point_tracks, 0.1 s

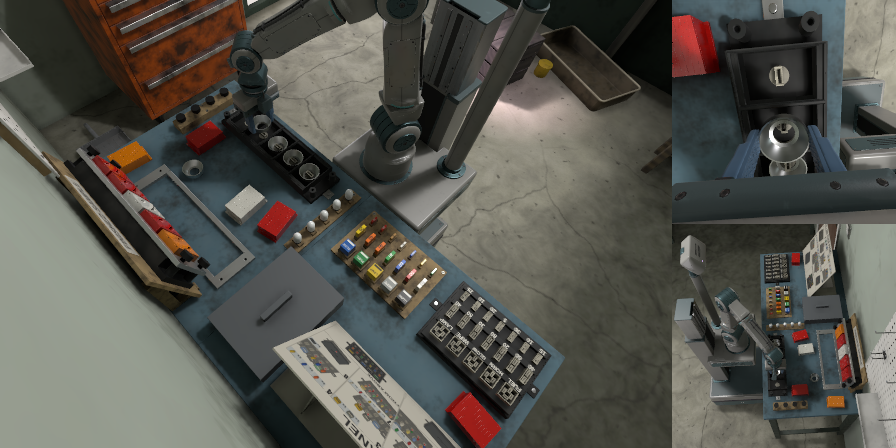R -205 -278 1053, -4 46 88, 71 -61 36, 52. Base. Camera 873, 5 -47 -88
0: (253.7, 87.6, 0.947)
1: (249.7, 128.4, 1.041)
2: (270.0, 114.8, 1.066)
base: (0.000, 0.000, 0.000)

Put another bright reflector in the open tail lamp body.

0: (254.8, 93.2, 0.963)
1: (251.6, 132.3, 1.057)
2: (269.9, 120.0, 1.081)
